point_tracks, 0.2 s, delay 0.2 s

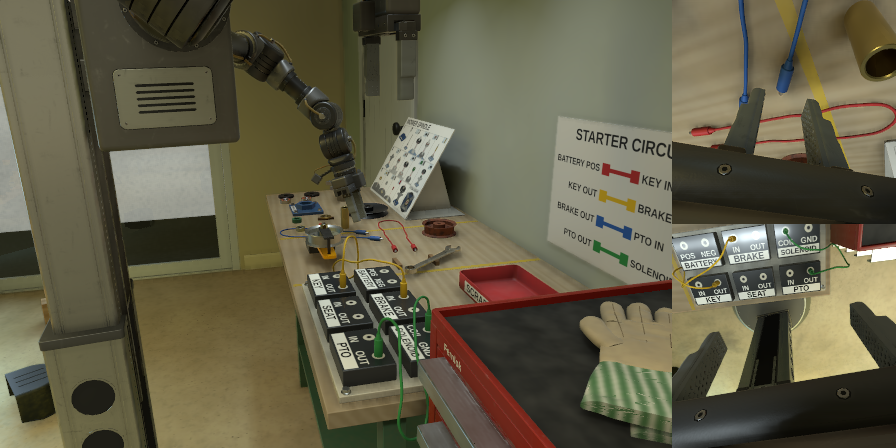R 73 -190 733, 3 96 29, 29 27 -92, 110. L 64 -23 1445, 31 94 15, 42 -28 86, 34. Base. Camera 454, -3 -96 -29
0: (386.4, -4.2, 0.697)
1: (370.5, 86.7, 0.792)
2: (406.1, 89.8, 0.673)
10: (344.7, 173.5, 1.427)
11: (361.7, 212.1, 1.468)
12: (354.3, 217.2, 1.422)
base: (0.000, 0.000, 0.000)

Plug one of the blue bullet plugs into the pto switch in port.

10: (338.3, 183.2, 1.442)
11: (360.9, 219.4, 1.469)
12: (355.0, 223.8, 1.431)
